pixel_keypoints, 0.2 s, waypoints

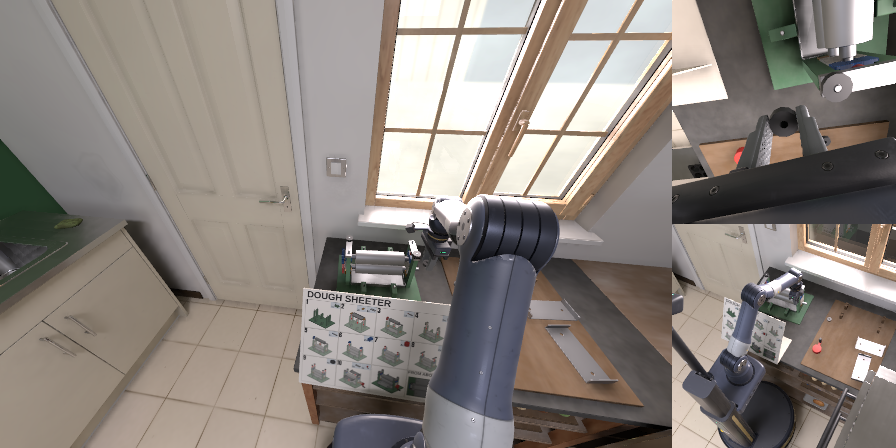R 315 134 771, 0 79 61, -2 -61 79, 29. Base. Camera 798, 0 -79 -61

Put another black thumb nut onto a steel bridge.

R563489533561535540554526521 B500500500
